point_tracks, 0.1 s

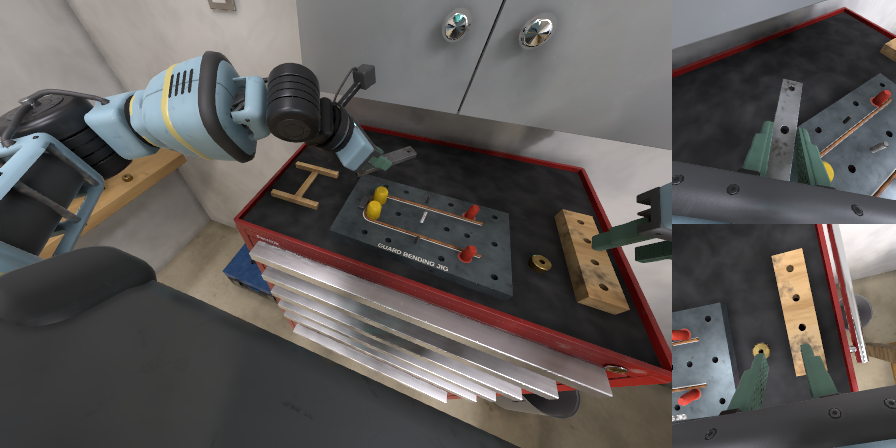R 380 30 293, 13 34 93, 93 30 -24, 37. L 88 -130 444, 69 12 71, 37 79 -49, 25. Base. Camera 342, 0 -63 -77
0: (785.0, 210.6, 0.181)
1: (598.9, 239.4, 0.300)
2: (653.1, 253.4, 0.286)
10: (338.4, 132.5, 0.358)
11: (384.9, 164.8, 0.433)
12: (374.2, 150.3, 0.455)
base: (0.000, 0.000, 0.000)

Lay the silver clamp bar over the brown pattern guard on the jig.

0: (784.9, 210.7, 0.181)
1: (598.9, 239.4, 0.300)
2: (653.1, 253.5, 0.286)
10: (353.5, 143.1, 0.336)
11: (392.3, 167.7, 0.424)
12: (385.7, 161.5, 0.434)
